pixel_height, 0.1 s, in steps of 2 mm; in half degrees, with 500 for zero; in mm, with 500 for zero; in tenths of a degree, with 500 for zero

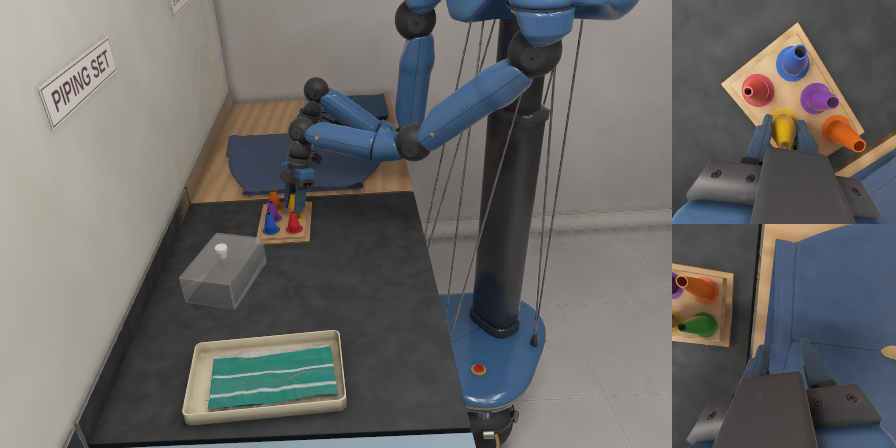R -164 776 1663, -31 95 2, -31 -12 94, 46. L -176 832 1440, -19 97 -18, -69 0 73, 33. Base. Camera 1692, -3 53 85, 100 6 0

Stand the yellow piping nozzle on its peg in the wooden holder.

L293210422500500500494 B500500500
